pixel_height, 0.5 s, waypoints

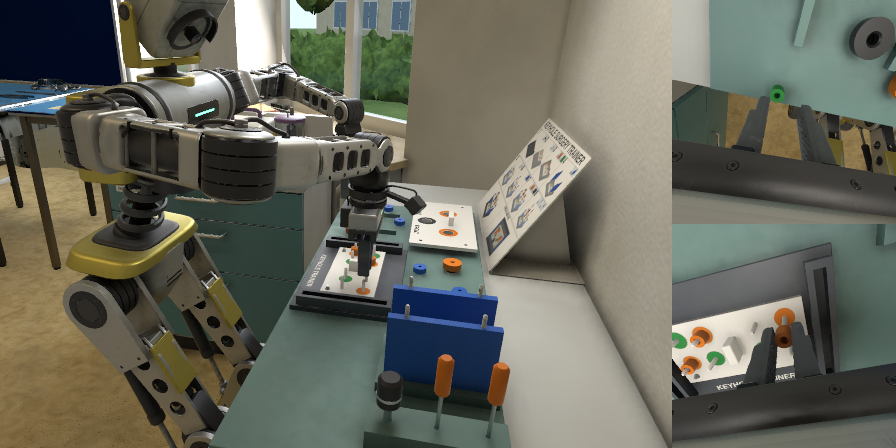R 62 412 792, 0 100 0, -20 0 -98, 17. L 37 423 1238, 0 100 0, -20 0 -98, 30. Base. Camera 496, 1 39 92, 100 -2 0

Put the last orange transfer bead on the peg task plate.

R364267080500500500484 L345190072501500500500
